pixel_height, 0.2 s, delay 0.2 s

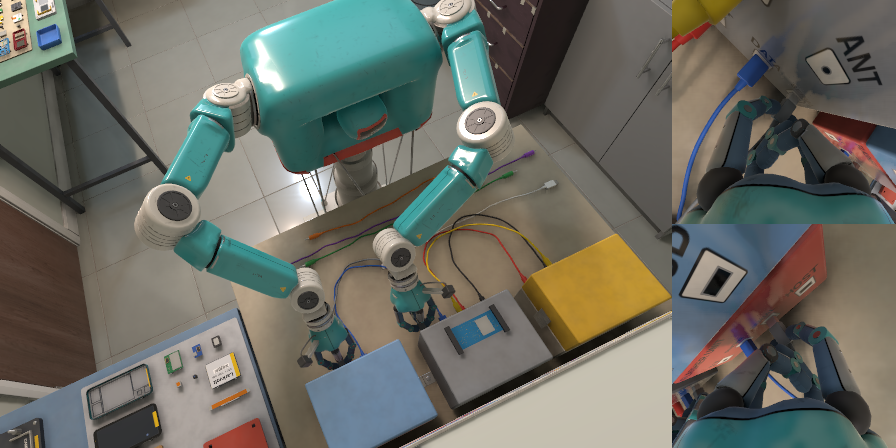R -115 986 158, 23 83 -52, -37 56 74, 0, tips 0 24 80, 12 0 123, 0 -5 97, -12 0 123. L 62 980 232, 23 83 -51, 38 -56 -73, 0, tips 0 -24 80, 14 0 123, 0 5 97, -9 0 121. Base. Camera 1021, -11 89 45, 99 13 0

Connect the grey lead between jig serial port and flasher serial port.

R340363035502499495500t500500505i485500491m500493488r515500492 L419326041502499495500t500500505i486500493m500507488r513500492 B500500500
